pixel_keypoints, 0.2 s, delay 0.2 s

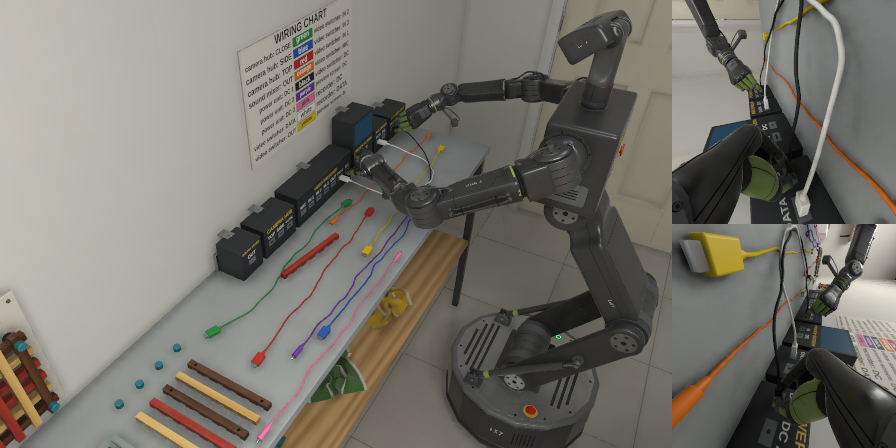R 233 -358 2094, -73 22 65, -46 55 -70, 1, tips 15 36 124, 16 58 126, 7 46 63, -10 43 56, -22 42 51. L 54 -178 1868, -66 16 74, -58 51 -63, 1, tips 15 -34 125, 16 -56 126, 6 -45 63, -10 -43 56, -22 -42 51. Base. Camera 1911, -1 -78 -62

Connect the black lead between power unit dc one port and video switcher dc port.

R588337498563351500560357496t501493500i499506500m500498505r500499504l500499503 L541404498513420496519414500t500508499i499490499m500500505r500502504l500501503 B500500500
